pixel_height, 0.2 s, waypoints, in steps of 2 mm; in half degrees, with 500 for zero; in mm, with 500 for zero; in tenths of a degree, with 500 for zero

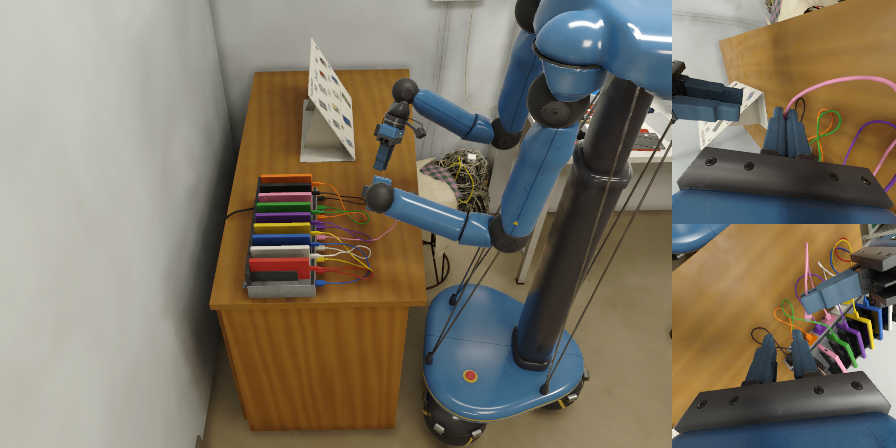R 118 996 1323, -30 88 -37, -39 -47 -79, 23. L 107 1033 1245, 4 59 81, -24 79 -56, 6. Base. Camera 1915, -1 68 73, 100 1 0

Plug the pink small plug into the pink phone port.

R378156458510500499500 L367190442483495503494 B500500500
